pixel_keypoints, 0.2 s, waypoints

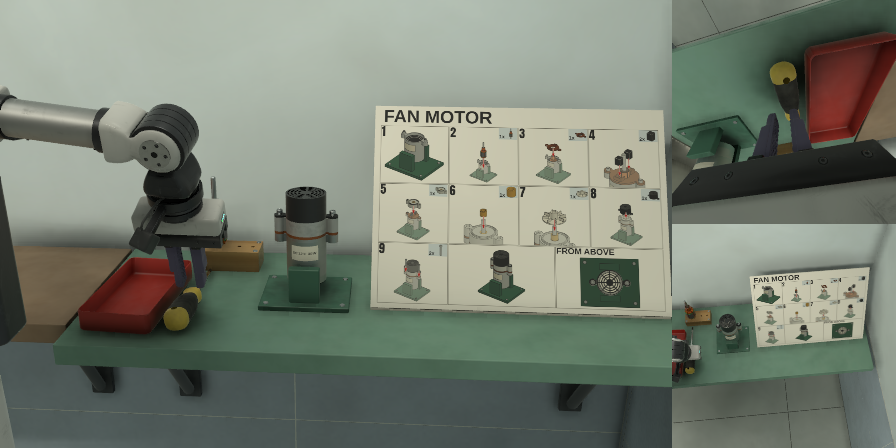R -200 72 1003, 1 78 63, -100 -4 6, 17. Camera 472, 0 -94 -34

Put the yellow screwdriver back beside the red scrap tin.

R349448552371563532346561532
